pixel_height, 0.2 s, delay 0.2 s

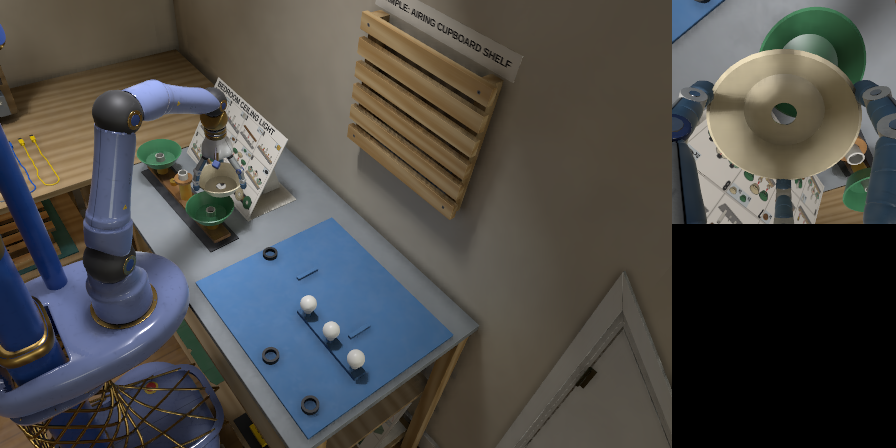R -255 1007 1189, 1 100 -1, -93 1 37, 135, tips 0 -75 147, 66 37 147, -65 37 147. Base. Camera 1200, 6 70 71, 100 -8 0

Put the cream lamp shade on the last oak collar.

R189159202500488501486t500510502i485492503m515492503
